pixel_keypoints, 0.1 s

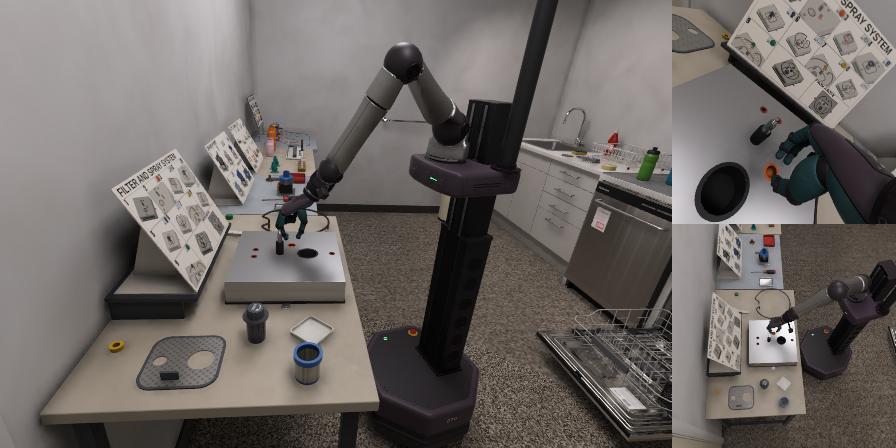R -138 35 1117, -6 92 39, -99 -2 -11, 22, tips 15 29 124, 24 66 125, 6 66 125, -10 41 63, -21 38 57. Base. Camera 589, 6 -92 -40

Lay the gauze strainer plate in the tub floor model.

R456439482464495484447494483t499499500i500500500m500500500r500500501l500501501
